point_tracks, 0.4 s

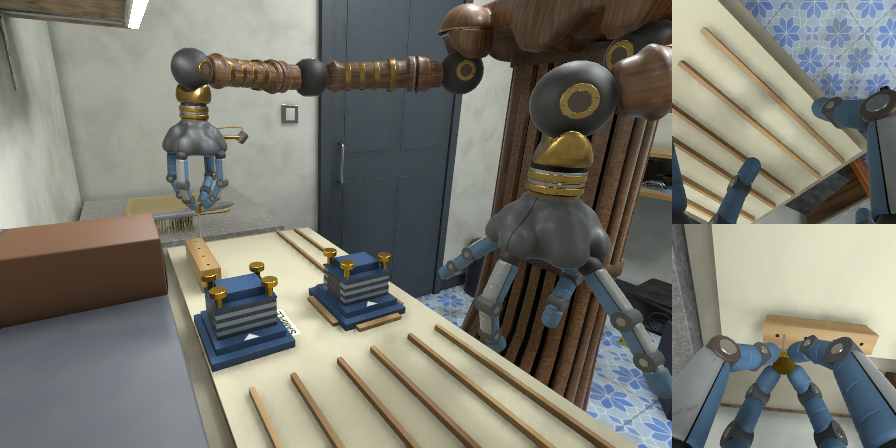R -317 -54 874, -6 95 30, -17 29 -94, 20, tips 0 -20 178, 20 -1 178, 0 19 178, -19 0 178. L 250 135 500, -2 95 31, 87 -13 47, 88, tips 0 54 179, 146 0 158, 0 -54 179, -146 0 157. Camera 391, 2 -95 -31
0: (194.8, 146.9, 0.838)
1: (201.5, 197.7, 0.892)
2: (192.7, 201.6, 0.855)
3: (0.000, -0.020, 0.178)
4: (0.020, -0.001, 0.178)
5: (0.000, 0.019, 0.178)
6: (-0.019, 0.000, 0.178)
10: (542.0, 240.1, 0.463)
11: (549.4, 315.1, 0.526)
12: (497.1, 336.6, 0.475)
13: (0.000, 0.054, 0.179)
14: (0.146, 0.000, 0.158)
15: (0.000, -0.054, 0.179)
16: (-0.146, 0.000, 0.157)

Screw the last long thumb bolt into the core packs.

0: (225.8, 146.2, 0.808)
1: (226.3, 199.4, 0.855)
2: (229.3, 202.1, 0.834)
3: (0.000, -0.010, 0.173)
4: (0.004, -0.001, 0.169)
5: (0.000, 0.003, 0.169)
6: (-0.005, 0.000, 0.170)
10: (541.9, 239.9, 0.463)
11: (549.3, 315.0, 0.526)
12: (497.1, 336.4, 0.475)
13: (0.000, 0.055, 0.179)
14: (0.146, 0.000, 0.157)
16: (-0.146, 0.000, 0.158)
